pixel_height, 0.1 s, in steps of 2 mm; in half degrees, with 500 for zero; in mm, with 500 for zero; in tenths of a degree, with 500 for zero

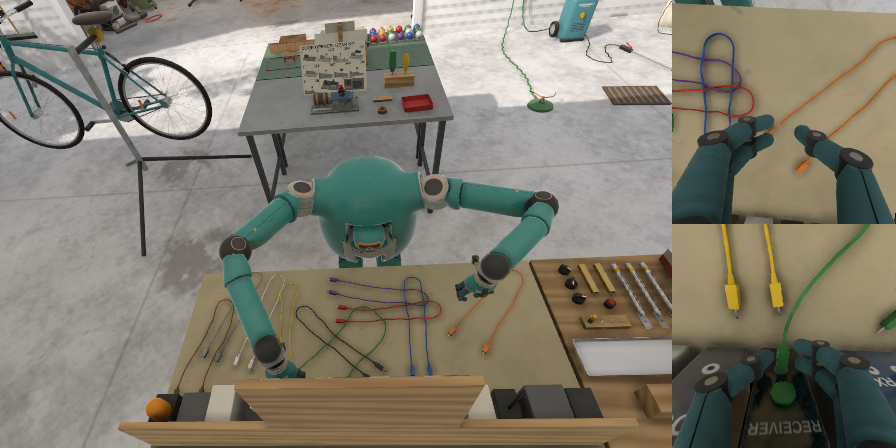R -247 1128 362, 8 99 -11, 99 -7 12, 22, tips 0 -20 145, 12 19 146, -12 19 147. L 330 1043 603, -5 97 22, 100 5 0, 22, tips 0 20 145, 12 -19 146, -12 -19 146. Base. Camera 2038, -7 74 67, 100 10 0

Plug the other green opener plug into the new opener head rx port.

R290386457500500500501t500500500i500500500m500500500 L469294497500500500501t500500500i500500500m500500500
